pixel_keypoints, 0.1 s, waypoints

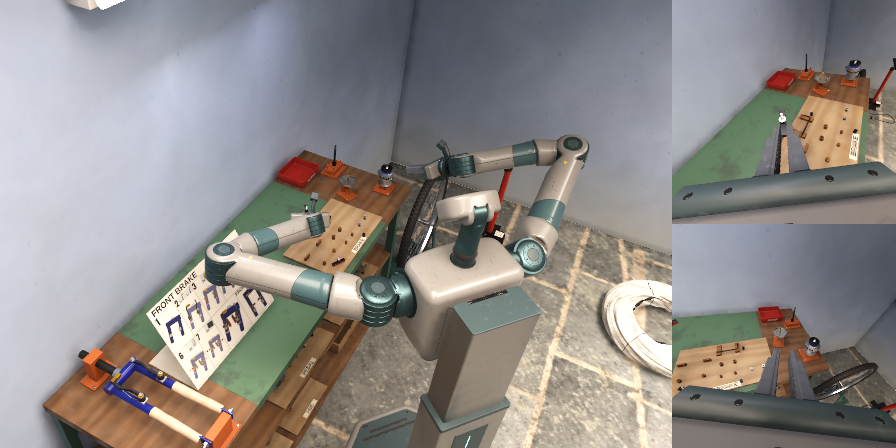R 279 -202 2153, -56 -3 83, 77 -38 51, 16. L -104 -31 2087, -12 -13 98, 99 -2 12, 11. Base. Camera 1568, 6 -75 -66

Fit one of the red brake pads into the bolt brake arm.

R598414500571420499578415499 L475492499474486499469486500 B500500500
